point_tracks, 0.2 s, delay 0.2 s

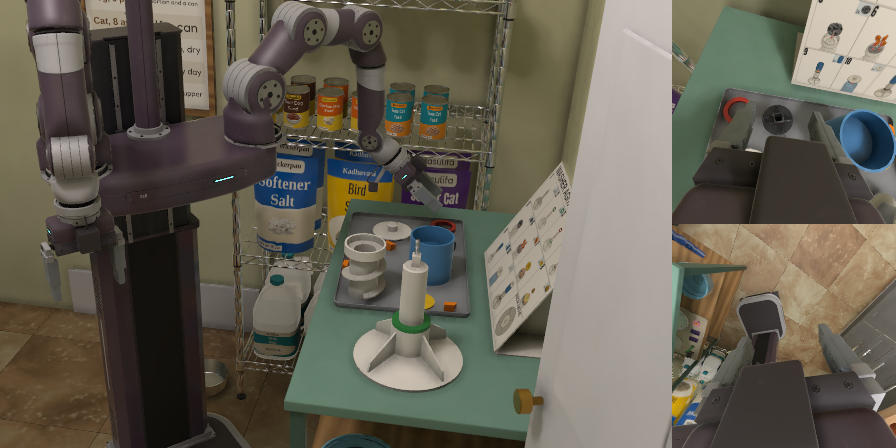R -407 96 1309, -3 89 46, -84 23 -50, 94. L 245 -63 1966, 71 66 24, -11 45 -89, 76. Base. Camera 968, 3 -89 -46
0: (78.5, 216.2, 1.254)
1: (120.7, 272.5, 1.338)
2: (51.8, 290.9, 1.281)
10: (400.6, 164.5, 1.936)
11: (434.4, 205.7, 1.923)
12: (434.4, 189.3, 2.008)
base: (0.000, 0.000, 0.000)

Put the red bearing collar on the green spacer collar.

10: (407.7, 162.9, 2.027)
11: (441.1, 201.4, 2.015)
12: (440.2, 185.6, 2.100)
